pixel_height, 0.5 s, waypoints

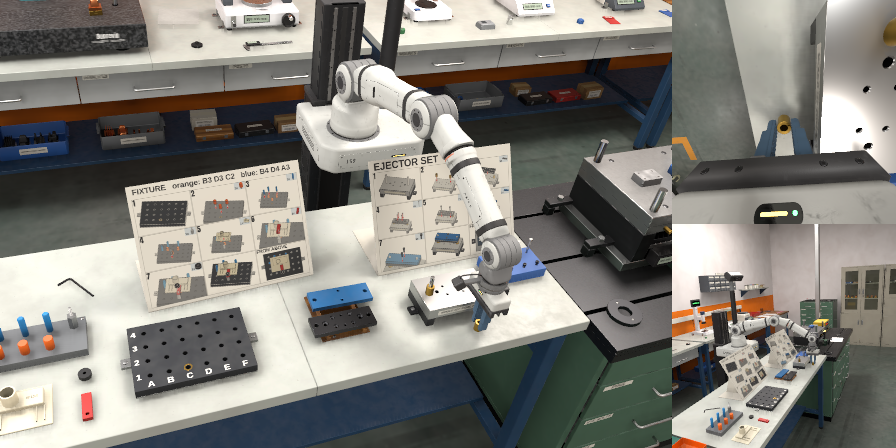R 440 1123 1051, 1 100 0, -34 0 94, 20. Base. Camera 1150, 5 63 78, 100 -8 0

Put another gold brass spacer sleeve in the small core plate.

R480316042500500500481 B500500500
